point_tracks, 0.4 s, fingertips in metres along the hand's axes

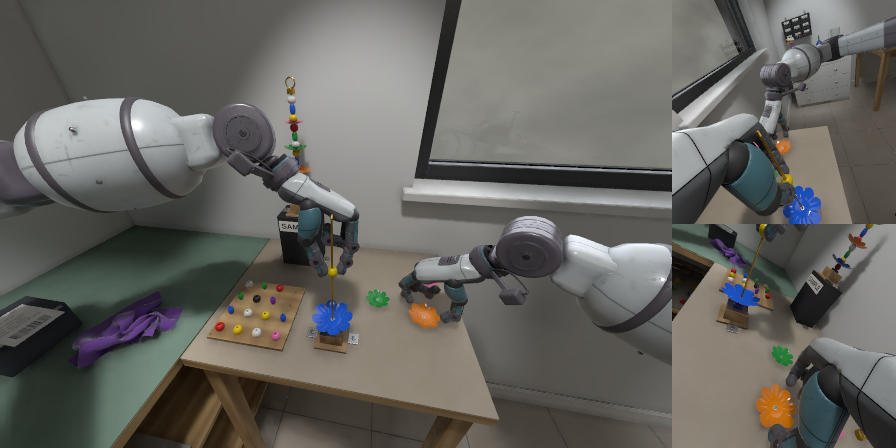R 215 199 531, 0 86 50, -78 -32 54, 40, tips 22 17 145, 22 100 147, 9 54 93. L -7 74 404, 4 96 28, -98 10 -19, 3, tips 22 -41 153, 24 -74 155, 9 -56 79. Base. Head 10 30. Camera 1267, 0 -87 -50
0: (437.4, 268.2, 0.471)
1: (438.7, 313.5, 0.515)
2: (413.5, 300.4, 0.548)
3 thumb: (0.022, 0.017, 0.145)
4 index: (0.022, 0.100, 0.147)
5 middle: (0.009, 0.054, 0.093)
10: (327.8, 198.5, 0.370)
11: (324.8, 265.1, 0.402)
12: (337.5, 263.4, 0.406)
13 thumb: (0.022, -0.041, 0.153)
14 index: (0.024, -0.074, 0.155)
15 middle: (0.009, -0.056, 0.079)
base: (0.000, 0.000, 0.000)
head: (0.171, 0.522)

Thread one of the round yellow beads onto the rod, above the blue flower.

0: (437.3, 268.3, 0.471)
1: (438.7, 313.7, 0.515)
2: (413.2, 300.4, 0.548)
3 thumb: (0.021, 0.016, 0.146)
5 middle: (0.009, 0.054, 0.094)
10: (328.1, 230.0, 0.401)
11: (326.6, 289.6, 0.433)
12: (336.7, 287.9, 0.436)
13 thumb: (0.023, -0.053, 0.150)
14 index: (0.026, -0.062, 0.151)
15 middle: (0.009, -0.055, 0.080)
